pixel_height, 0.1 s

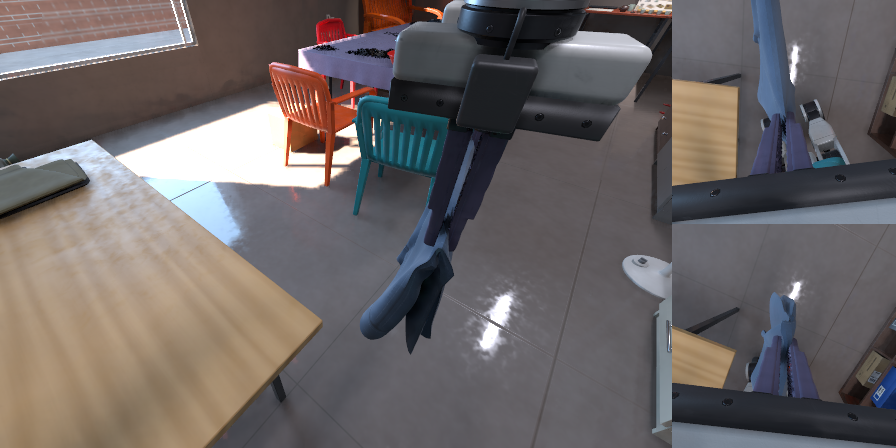R 186 197 382, 0 100 0, 91 0 -41, 9. L 105 196 204, 0 100 0, 91 0 -41, 7. Base. Head 11 42. Camera 507, 0 67 74, 100 0 0

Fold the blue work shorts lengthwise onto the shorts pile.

R465146311500500500497 L443232311500500500498 B519499441
